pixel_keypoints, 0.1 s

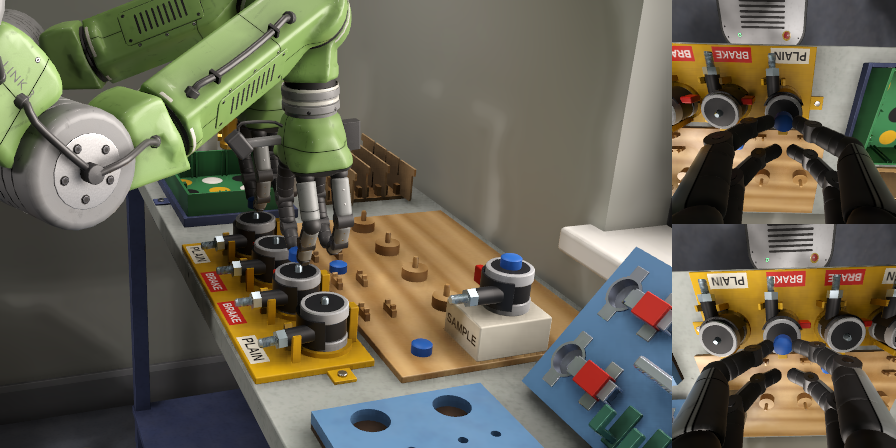R -24 21 961, 1 92 38, -35 -35 87, 19, tips 18 -18 147, 18 16 147, -18 11 145, -18 -11 145. L -84 -38 1105, 1 93 38, -35 -35 87, 18, tips 18 16 146, 18 -18 147, -18 -10 145, -18 11 145. Base. Camera 442, 5 -93 -36

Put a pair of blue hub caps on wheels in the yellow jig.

R476372500481534507474521493t500504499i500495499m500500500r500500500 L429315500430450495435458506t500497499i500505499m500500500r500500500
